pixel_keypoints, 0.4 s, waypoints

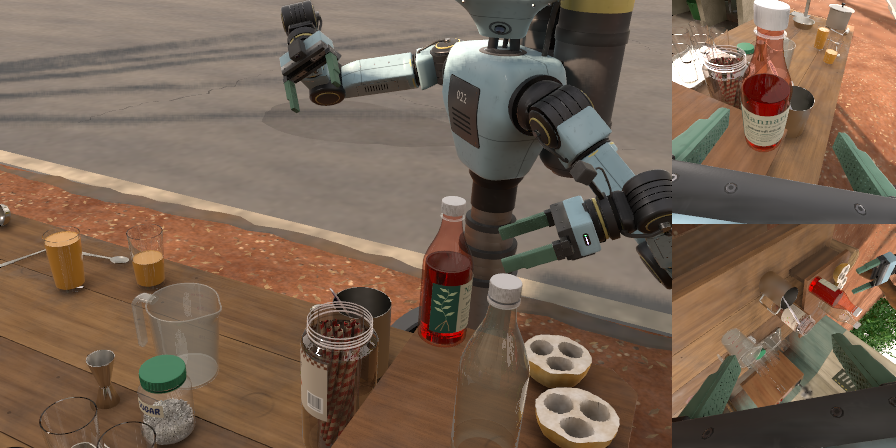R -44 -268 1387, 18 87 -46, 79 -41 -47, 97. L 260 35 1015, -90 32 31, 19 -37 91, 110. Camera 758, 1 -90 -44

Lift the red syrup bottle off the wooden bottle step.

R473238492460327501496282485 L741526490657539486667602486
